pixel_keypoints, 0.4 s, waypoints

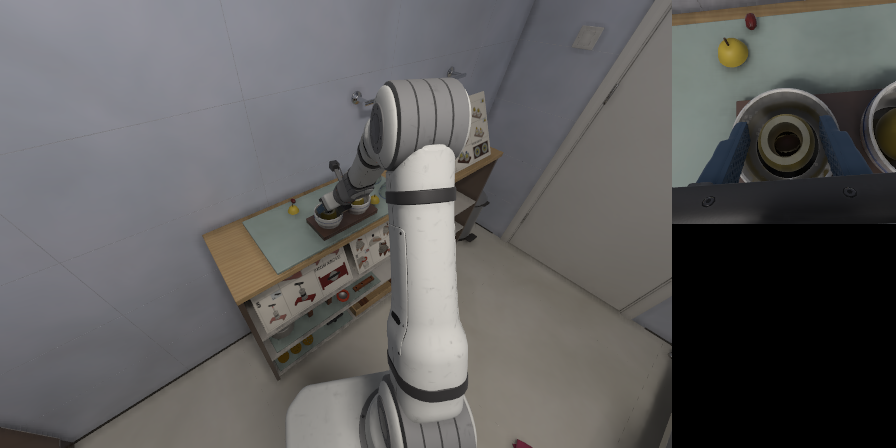R -25 -60 881, -37 21 90, 81 -41 43, 59. Camera 1472, 0 -72 -70

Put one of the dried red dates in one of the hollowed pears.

R506462515482485513501472513
